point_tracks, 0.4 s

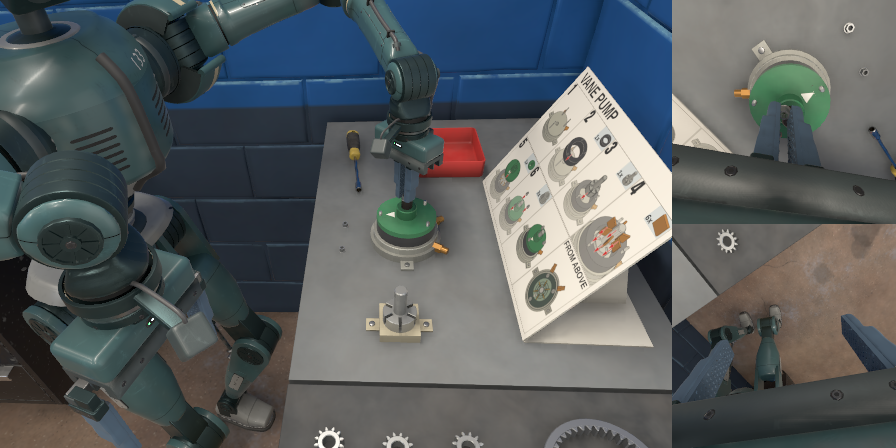R -158 147 441, 6 75 66, -37 63 -69, 110. L 122 -56 820, 6 76 65, -65 -46 60, 9. Base. Camera 636, -6 -75 -66
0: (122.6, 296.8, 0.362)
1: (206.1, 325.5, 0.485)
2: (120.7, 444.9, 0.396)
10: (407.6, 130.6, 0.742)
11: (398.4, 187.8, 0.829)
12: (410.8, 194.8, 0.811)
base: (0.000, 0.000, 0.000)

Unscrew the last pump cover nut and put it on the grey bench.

0: (122.4, 296.5, 0.362)
1: (206.0, 325.4, 0.485)
2: (120.6, 444.7, 0.396)
10: (376.5, 128.4, 0.754)
11: (377.2, 184.8, 0.839)
12: (375.6, 191.5, 0.825)
